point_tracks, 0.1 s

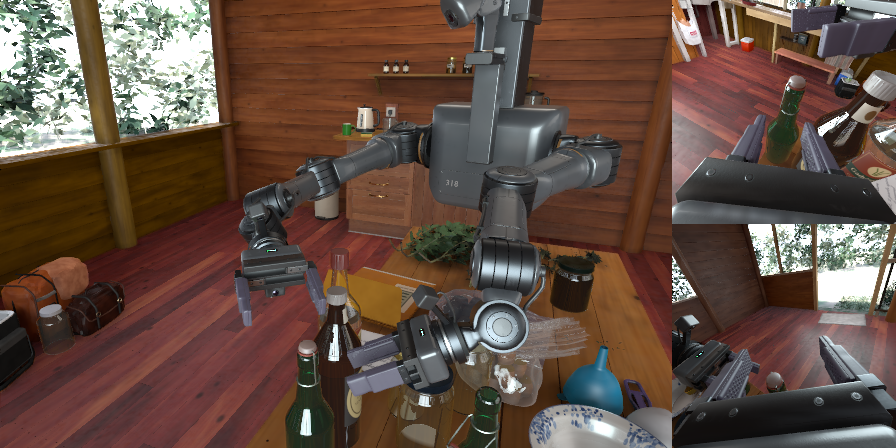R -73 118 614, 28 50 -82, -96 10 -27, 94. L 32 213 629, -92 37 16, 4 -33 94, 50. Base. Camera 625, 0 -94 -33
0: (270.1, 258.3, 0.712)
1: (322.3, 300.5, 0.629)
2: (242.7, 312.7, 0.599)
10: (435.7, 343.0, 0.609)
11: (356.6, 354.5, 0.662)
12: (357.1, 386.0, 0.595)
base: (0.000, 0.000, 0.000)

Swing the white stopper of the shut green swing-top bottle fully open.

0: (270.5, 265.0, 0.716)
1: (322.4, 307.7, 0.633)
2: (243.4, 320.2, 0.603)
10: (435.1, 350.2, 0.613)
11: (356.5, 361.1, 0.666)
12: (357.0, 393.1, 0.599)
